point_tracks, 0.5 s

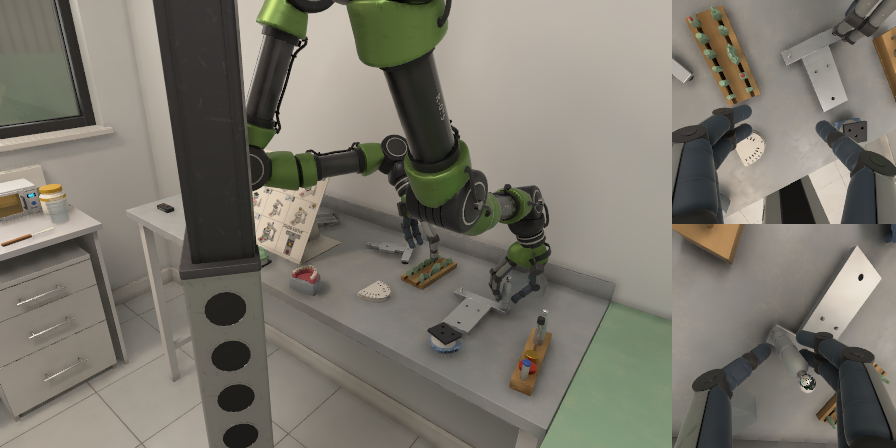R 411 169 1055, -27 88 40, -96 -26 -7, 27, tips 0 -23 145, 12 21 147, -12 22 147. L 213 56 1062, 26 88 39, 31 31 -90, 69, tips 0 44 145, 12 -43 147, -12 -43 147. Base. Camera 639, 0 -91 -41
0: (528.5, 251.0, 1.007)
1: (515.4, 296.0, 1.057)
2: (497.1, 291.1, 1.054)
3: (0.000, -0.023, 0.145)
4: (0.012, 0.021, 0.147)
5: (-0.012, 0.022, 0.147)
10: (413.8, 201.5, 1.014)
11: (432.7, 253.2, 1.021)
12: (414.4, 240.0, 1.102)
13: (0.000, 0.044, 0.145)
14: (0.012, -0.043, 0.147)
15: (-0.012, -0.043, 0.147)
base: (0.000, 0.000, 0.000)

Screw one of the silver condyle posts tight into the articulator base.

0: (527.0, 249.1, 1.014)
1: (514.8, 294.3, 1.062)
2: (498.3, 292.0, 1.049)
10: (413.8, 201.5, 1.014)
11: (432.8, 253.2, 1.021)
12: (414.4, 239.9, 1.102)
14: (0.012, -0.043, 0.146)
15: (-0.012, -0.043, 0.146)
